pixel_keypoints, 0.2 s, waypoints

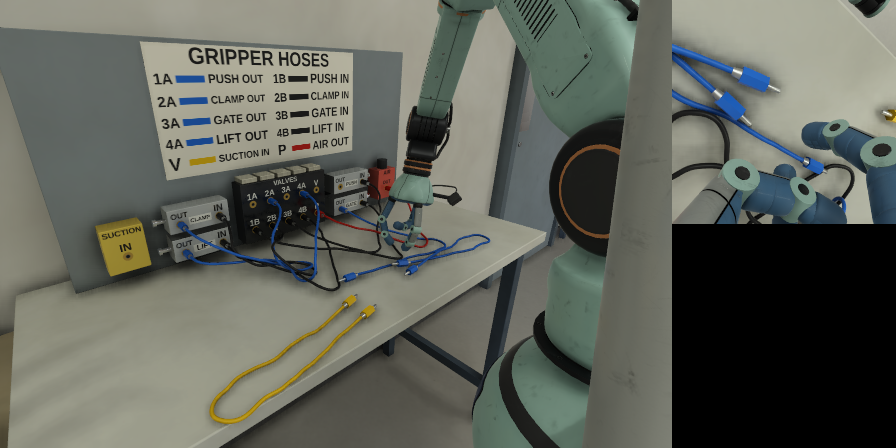R 145 39 782, -17 96 20, -71 2 -71, 33, tips 0 28 102, 20 12 147, -19 12 147. Base. Camera 413, -1 -93 -37

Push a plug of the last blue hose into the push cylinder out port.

R590443512584520508575522513t500500500i500500500m500500500 B500500500
